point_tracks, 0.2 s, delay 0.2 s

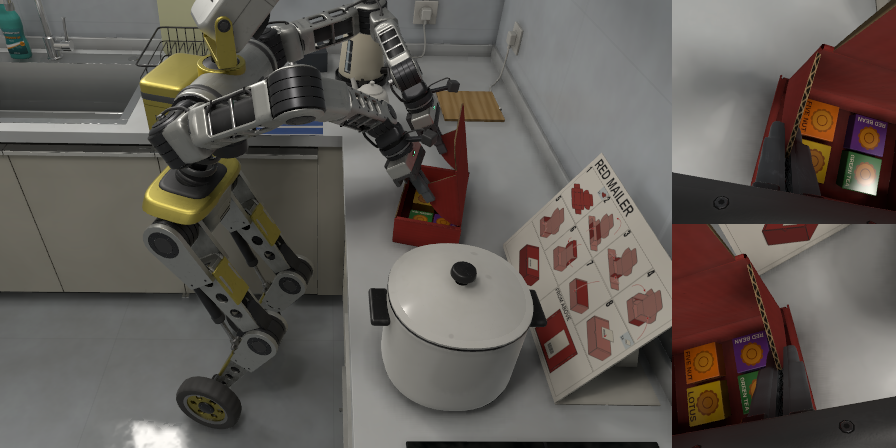R 204 -63 1252, 56 73 39, -30 62 -73, 2. L 261 -188 1405, 48 74 47, -20 62 -76, 2. Base. Camera 896, 2 -77 -64
0: (399.8, 151.4, 1.205)
1: (429.0, 191.2, 1.260)
2: (427.2, 197.0, 1.244)
10: (421.0, 105.6, 1.348)
11: (440.7, 148.8, 1.396)
12: (441.3, 144.2, 1.413)
base: (0.000, 0.000, 0.000)

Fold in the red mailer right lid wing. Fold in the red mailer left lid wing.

0: (378.5, 169.4, 1.244)
1: (419.5, 200.4, 1.278)
2: (418.0, 205.7, 1.263)
10: (400.4, 120.0, 1.389)
11: (432.1, 155.6, 1.418)
12: (433.0, 151.5, 1.433)
